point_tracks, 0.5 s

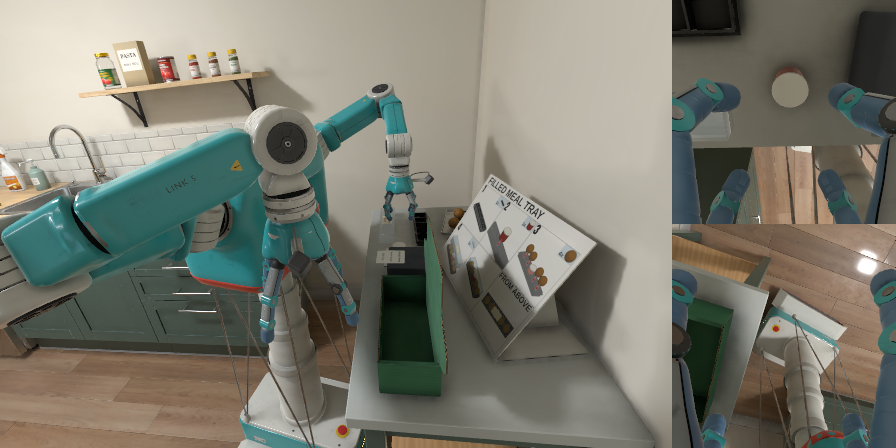R -40 101 447, 10 90 42, -82 -17 55, 126, tips 0 -73 123, 72 0 123, 0 72 123, -72 0 123. L 204 -35 1057, 10 90 42, 57 29 -77, 75, tips 0 44 123, 44 0 123, 0 -44 123, -44 0 123. Base. Camera 584, -11 -90 -42
0: (291.5, 217.0, 0.397)
1: (351.2, 315.8, 0.406)
2: (267.2, 283.9, 0.487)
3: (0.000, -0.073, 0.123)
4: (0.072, 0.000, 0.123)
5: (0.000, 0.072, 0.123)
6: (-0.072, 0.000, 0.123)
10: (398.5, 175.5, 1.006)
11: (410.5, 216.0, 1.020)
12: (389.0, 208.0, 1.093)
13: (0.000, 0.044, 0.123)
14: (0.044, 0.000, 0.123)
15: (0.000, -0.044, 0.123)
16: (-0.044, 0.000, 0.123)
base: (0.000, 0.000, 0.000)

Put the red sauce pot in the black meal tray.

0: (290.9, 216.8, 0.397)
1: (350.6, 315.6, 0.407)
2: (266.7, 283.7, 0.488)
10: (397.1, 181.8, 1.014)
11: (409.3, 221.8, 1.028)
12: (387.4, 213.6, 1.101)
13: (0.000, 0.045, 0.123)
base: (-0.003, 0.001, -0.010)
